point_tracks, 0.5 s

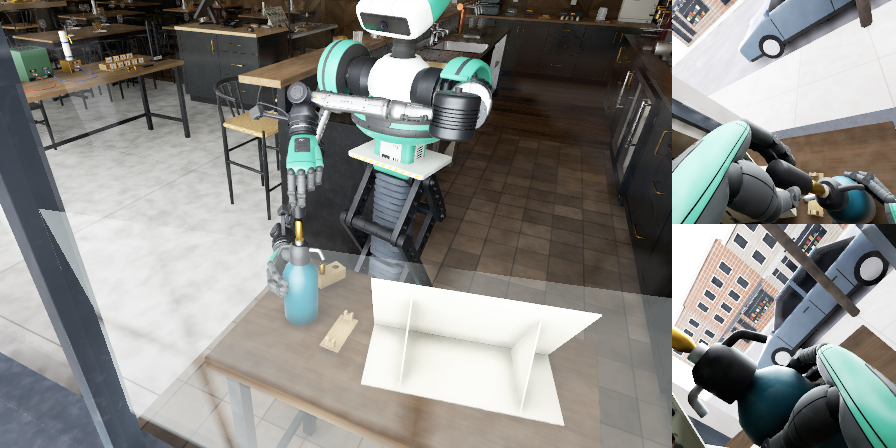R -94 131 1090, 69 39 -61, -73 34 -60, 86, tips 15 -9 124, 21 91 126, 4 92 126, -13 91 122, -28 91 109. L -85 -58 976, -1 86 51, -6 -51 86, 21, tips 15 -28 124, 24 -64 126, 6 -64 125, -10 -43 56, -22 -42 51. Base. Camera 802, 2 -86 -52
0: (268.7, 254.7, 1.164)
1: (313.2, 267.0, 1.122)
2: (280.3, 284.6, 1.059)
3: (0.015, -0.009, 0.124)
4: (0.021, 0.091, 0.126)
5: (0.004, 0.092, 0.126)
6: (-0.013, 0.091, 0.122)
7: (-0.028, 0.091, 0.109)
10: (295.0, 146.0, 0.915)
11: (297.2, 193.0, 0.994)
12: (296.9, 201.3, 0.959)
13: (0.015, -0.028, 0.124)
14: (0.024, -0.064, 0.126)
15: (0.006, -0.064, 0.125)
16: (-0.010, -0.043, 0.056)
17: (-0.022, -0.042, 0.051)
base: (0.000, 0.000, 0.000)

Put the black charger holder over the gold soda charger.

0: (268.7, 254.7, 1.163)
1: (311.0, 268.2, 1.117)
2: (282.8, 283.3, 1.063)
3: (0.018, 0.000, 0.127)
4: (0.020, 0.084, 0.126)
5: (0.004, 0.091, 0.126)
6: (-0.013, 0.087, 0.122)
7: (-0.028, 0.090, 0.109)
10: (297.7, 162.5, 0.934)
11: (297.6, 208.7, 1.007)
12: (297.4, 214.3, 0.984)
13: (0.018, -0.046, 0.119)
14: (0.022, -0.054, 0.123)
15: (0.006, -0.057, 0.122)
